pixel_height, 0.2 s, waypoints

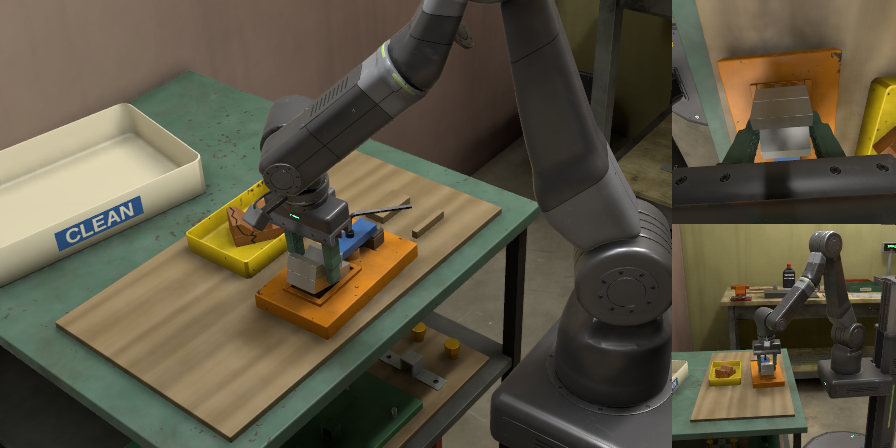R -88 868 1107, 4 100 5, -80 0 61, 50. Base. Camera 939, -4 58 81, 100 7 0

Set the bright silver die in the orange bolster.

R315263074502500498490 B500500500
